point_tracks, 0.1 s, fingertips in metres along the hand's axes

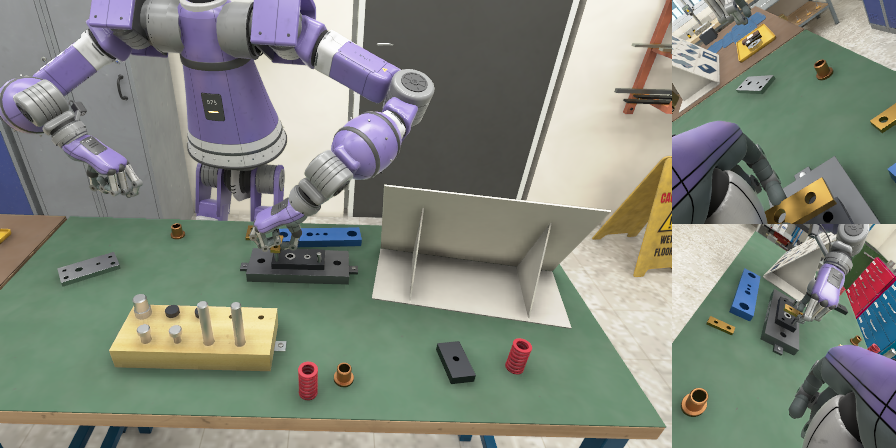R -463 -58 956, -3 84 55, 96 17 -20, 26, tips 16 18 107, 16 75 108, 6 43 75, -10 40 66. L -127 57 948, -5 82 57, 100 3 4, 8, tips 17 -30 107, 19 -62 108, 7 -45 63, -10 -43 56. Base. Camera 632, 3 -84 -55
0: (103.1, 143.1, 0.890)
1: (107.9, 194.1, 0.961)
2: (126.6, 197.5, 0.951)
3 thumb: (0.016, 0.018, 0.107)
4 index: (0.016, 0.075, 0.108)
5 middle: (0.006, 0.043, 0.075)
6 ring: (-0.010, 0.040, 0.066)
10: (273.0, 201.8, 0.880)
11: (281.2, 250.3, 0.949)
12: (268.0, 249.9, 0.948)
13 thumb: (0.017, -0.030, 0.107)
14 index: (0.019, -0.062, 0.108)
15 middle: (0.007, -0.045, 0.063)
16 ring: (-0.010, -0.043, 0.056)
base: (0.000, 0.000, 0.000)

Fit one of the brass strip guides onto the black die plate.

0: (103.1, 143.1, 0.890)
1: (108.0, 194.1, 0.961)
2: (126.6, 197.5, 0.952)
5 middle: (0.006, 0.044, 0.075)
10: (273.5, 204.3, 0.882)
11: (279.4, 252.1, 0.952)
12: (269.9, 251.8, 0.950)
13 thumb: (0.019, -0.042, 0.100)
14 index: (0.020, -0.048, 0.101)
